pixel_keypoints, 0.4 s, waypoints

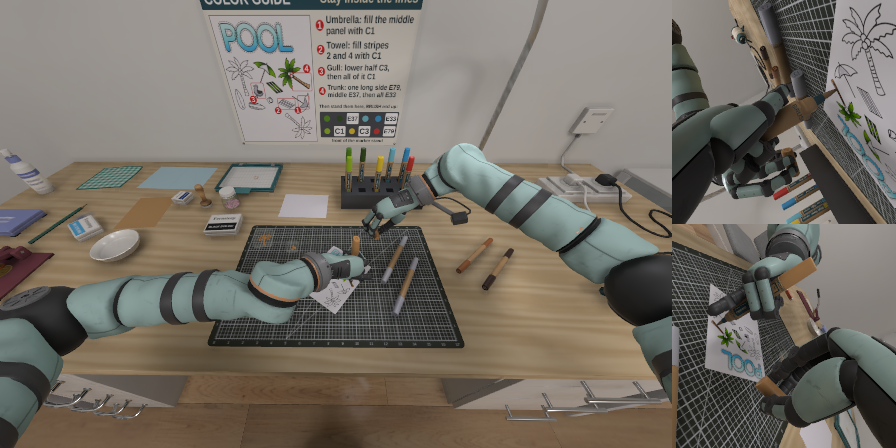R 88 16 503, -29 61 74, -93 2 -38, 7, tips 13 28 105, 20 48 105, 5 47 105. L 34 52 475, 16 -37 92, -99 -11 13, 0, tips 55 -80 66, 20 -39 48, 4 -38 44. Base. Head 0 23. Camera 430, 0 -72 -69

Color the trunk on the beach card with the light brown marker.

R564453501541509499534510504t502515495i498493497m499493497 L507583511509531508519533508t499500501i500497498m500495499 B500500500
